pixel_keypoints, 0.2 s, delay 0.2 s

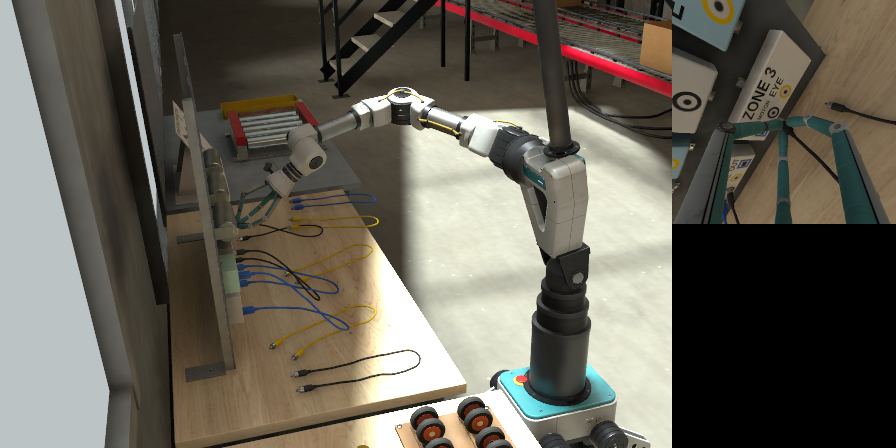R -286 -4 2136, -72 68 13, 65 61 44, 8, tips 0 -8 198, 10 4 199, -11 5 199. Base. Camera 986, -7 -90 -43

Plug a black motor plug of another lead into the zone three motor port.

R426457499395494500400501498t500503500i483497494m519496493 B500500500
